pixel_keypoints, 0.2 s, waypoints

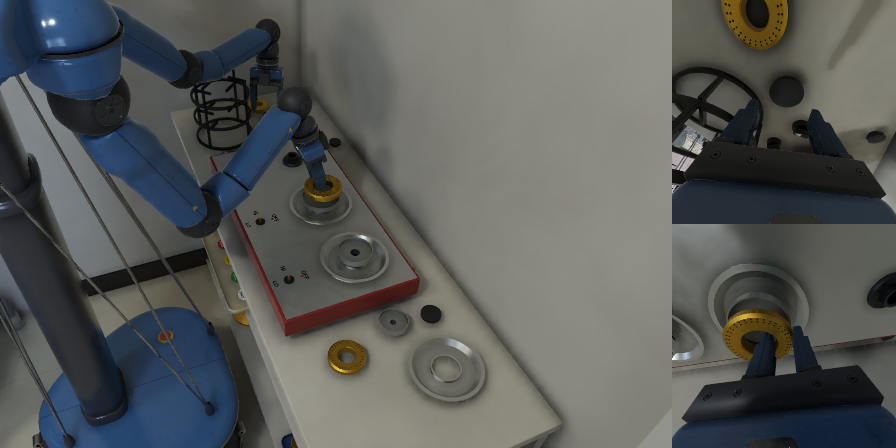R -46 -118 1395, 19 65 74, -40 -63 66, 27. L -214 -363 1756, -7 88 48, 99 10 -5, 70. Base. Camera 1007, 4 -73 -68

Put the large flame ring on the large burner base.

R468373499481431505479424493 L431268502443327502417324502 B500500500
